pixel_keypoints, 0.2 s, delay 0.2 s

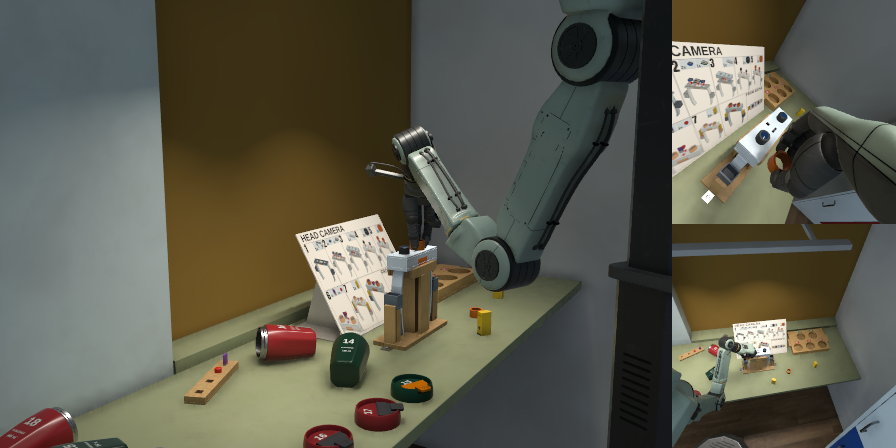R 195 39 1553, 0 99 16, 40 -14 90, 27, tips 20 35 149, 31 82 150, 8 80 150, -13 52 67. Base. Camera 1327, -1 -99 -16

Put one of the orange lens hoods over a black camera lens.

R569440532566514536569511527t501511497i499494499m500494498r500499501 B500500500
